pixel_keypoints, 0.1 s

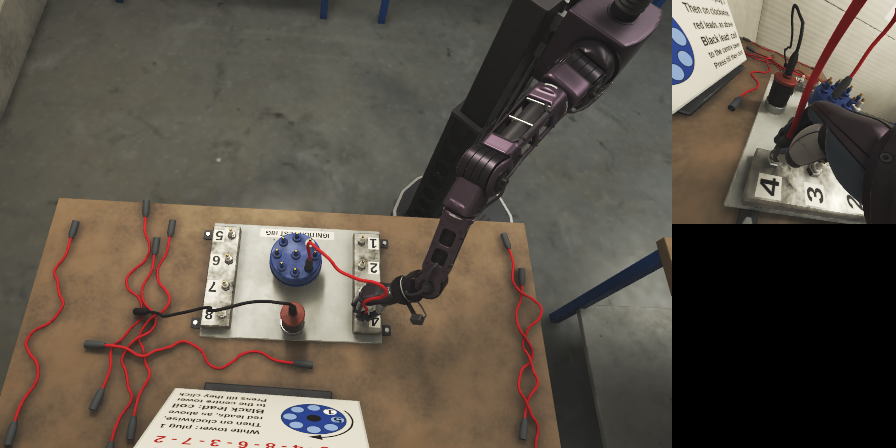R 67 221 1202, -26 68 69, -95 -32 -4, 8, tips 13 29 105, 18 49 106, 3 51 107, -8 33 56, -18 33 50. Base. Camera 2069, 8 -44 -90

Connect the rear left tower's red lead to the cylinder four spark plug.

R542592501530637501522634501t502532485i499490496m501487495r500500499l500500500 B500500500
